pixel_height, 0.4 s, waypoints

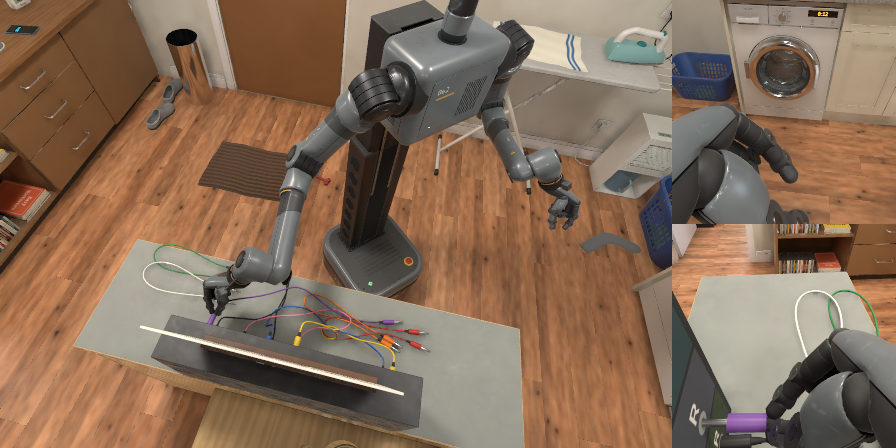R -281 970 317, -14 84 -53, -80 22 56, 0, tips 16 38 124, 24 54 125, 6 44 68, -13 40 60. L 727 909 579, -1 83 -56, -97 -14 -19, 12, tips 17 -27 123, 25 -66 125, 6 -44 75, -13 -40 67. Base. Camera 1076, 4 85 52, 100 -5 0

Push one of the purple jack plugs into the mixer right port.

R214309109t501506499i499494498m500500500r500501500 L558224167t500501500i500500500m500500499r500500500 B500500500
